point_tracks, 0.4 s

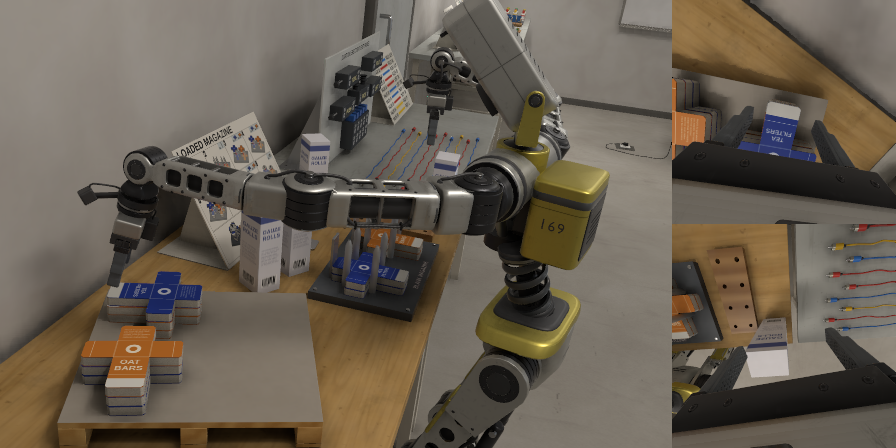R 268 -251 1927, -9 91 40, 14 -39 91, 110. L -398 80 1261, -34 87 36, -9 -41 91, 82. Base. Camera 771, 9 -91 -40
0: (436.6, 91.5, 1.879)
1: (430.1, 140.2, 1.868)
2: (430.5, 127.6, 1.986)
10: (133.6, 209.5, 1.218)
11: (123.7, 254.2, 1.308)
12: (112.7, 280.2, 1.215)
base: (0.000, 0.000, 0.000)

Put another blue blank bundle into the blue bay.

0: (436.6, 91.5, 1.879)
1: (430.1, 140.2, 1.869)
2: (430.5, 127.6, 1.986)
10: (134.6, 226.4, 1.233)
11: (124.7, 269.4, 1.322)
12: (113.9, 296.2, 1.230)
